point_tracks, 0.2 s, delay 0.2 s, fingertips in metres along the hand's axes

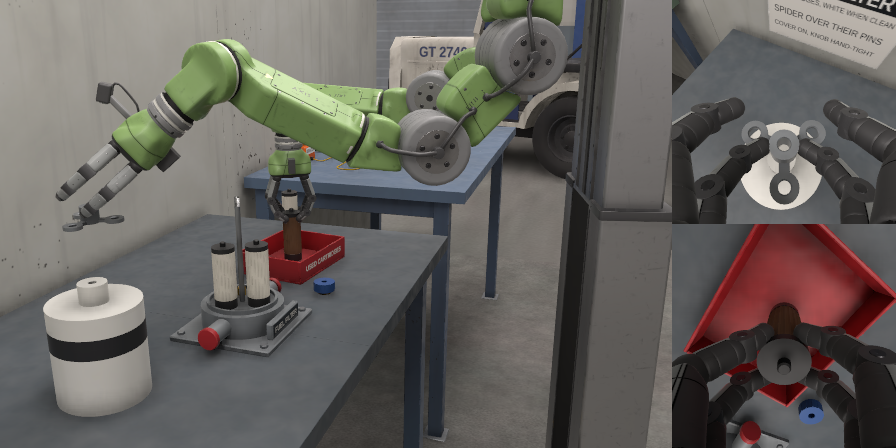R -99 -20 1514, 2 96 28, 98 -7 16, 14, tips 19 -15 145, 18 15 145, -18 15 145, -18 -15 145. L -346 -40 937, -75 64 13, -8 -29 95, 59, tips 19 37 147, 18 -38 146, -18 -18 149, -18 19 149. Base. Camera 524, -1 -96 -28
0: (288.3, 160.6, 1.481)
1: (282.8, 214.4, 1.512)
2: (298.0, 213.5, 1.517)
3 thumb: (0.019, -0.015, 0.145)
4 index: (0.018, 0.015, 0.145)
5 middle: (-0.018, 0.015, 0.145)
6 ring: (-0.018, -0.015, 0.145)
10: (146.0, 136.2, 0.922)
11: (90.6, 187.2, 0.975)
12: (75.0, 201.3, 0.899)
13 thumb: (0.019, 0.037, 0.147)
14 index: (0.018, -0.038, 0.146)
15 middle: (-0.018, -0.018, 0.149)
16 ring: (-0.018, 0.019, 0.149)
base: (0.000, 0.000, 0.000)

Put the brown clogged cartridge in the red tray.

0: (288.6, 165.4, 1.482)
1: (285.8, 218.8, 1.514)
2: (294.9, 218.2, 1.517)
3 thumb: (0.018, -0.001, 0.139)
4 index: (0.019, -0.004, 0.136)
5 middle: (-0.018, -0.004, 0.137)
6 ring: (-0.018, 0.002, 0.137)
10: (146.1, 135.7, 0.921)
11: (90.7, 186.6, 0.974)
12: (75.1, 200.8, 0.899)
15 middle: (-0.018, -0.005, 0.145)
16 ring: (-0.018, 0.006, 0.145)
